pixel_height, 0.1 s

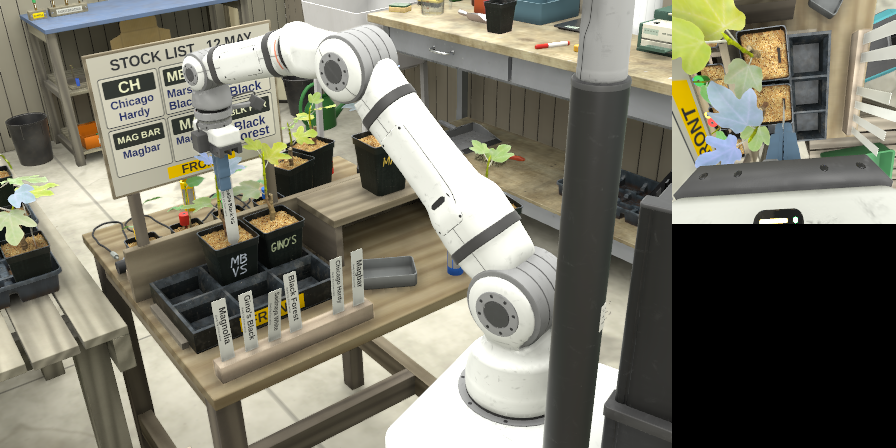R -254 570 1318, 0 100 0, 55 -1 -84, 0. Base. Camera 822, -3 45 89, 100 7 0

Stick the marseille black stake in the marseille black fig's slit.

R224191234500500500501 B500500500
